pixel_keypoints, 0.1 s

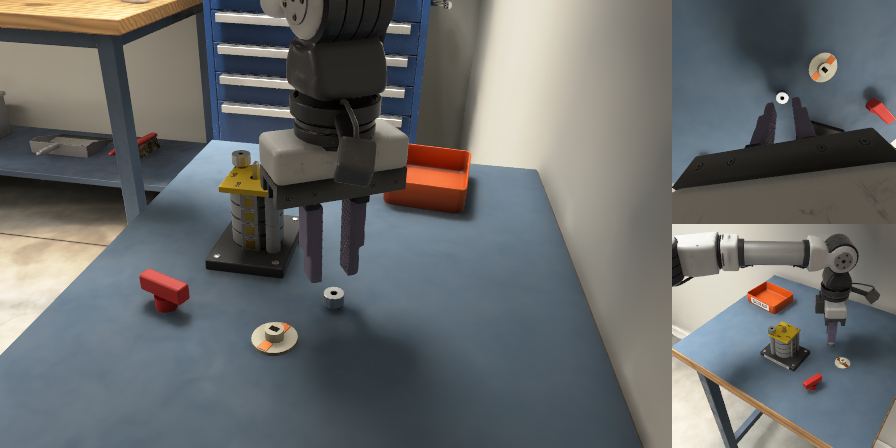R -4 34 497, -3 87 49, -92 17 -34, 24. Camera 322, 3 -87 -49

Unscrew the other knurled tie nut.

R482277492508480479453479505
